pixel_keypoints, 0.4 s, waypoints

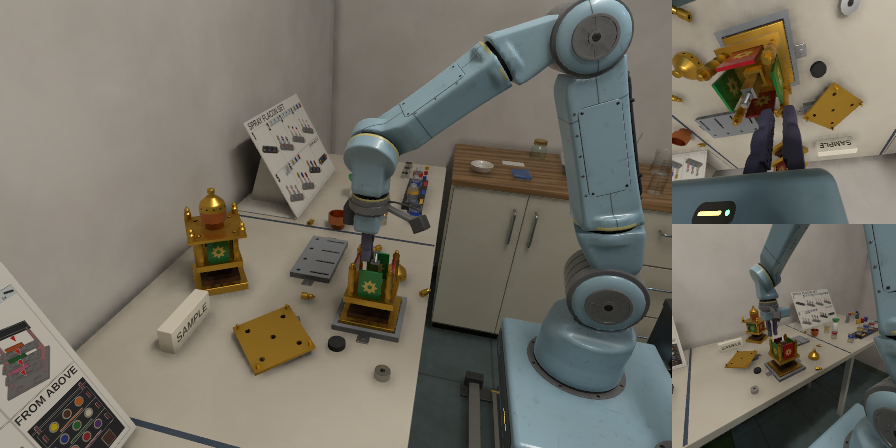R 55 52 810, -3 88 47, -28 45 -85, 11. Base. Camera 590, 3 -89 -46

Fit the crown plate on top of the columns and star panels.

R475474503479549515473567511 B500500500
